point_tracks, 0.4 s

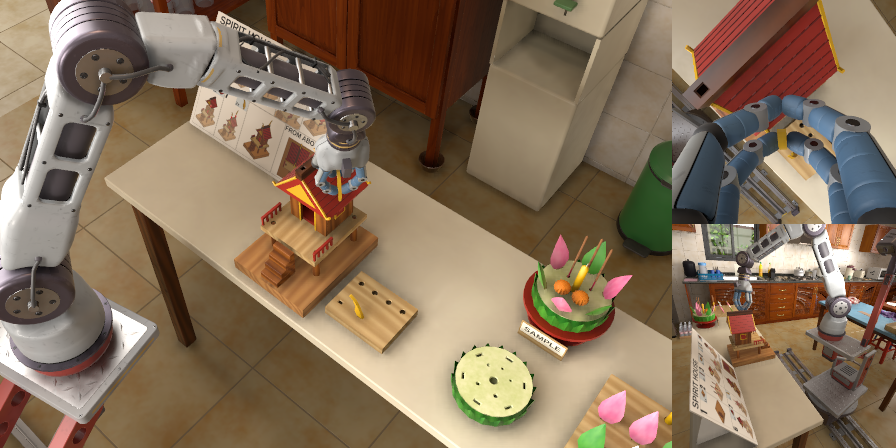R 5 -84 1266, -6 42 91, 99 -12 12, 0, tips 19 -8 146, 18 5 146, -18 8 147, -18 -10 147. Base. Camera 1997, 1 -64 -77
0: (341.7, 145.4, 1.157)
1: (332.3, 179.3, 1.265)
2: (342.8, 178.1, 1.267)
3: (0.019, -0.008, 0.146)
4: (0.018, 0.005, 0.146)
5: (-0.018, 0.008, 0.147)
6: (-0.018, -0.010, 0.147)
base: (0.000, 0.000, 0.000)

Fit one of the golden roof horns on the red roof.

0: (338.9, 116.9, 1.161)
1: (334.8, 151.4, 1.271)
2: (345.3, 152.6, 1.269)
3: (0.019, -0.005, 0.145)
4: (0.018, 0.001, 0.144)
5: (-0.018, 0.001, 0.145)
6: (-0.018, -0.003, 0.144)
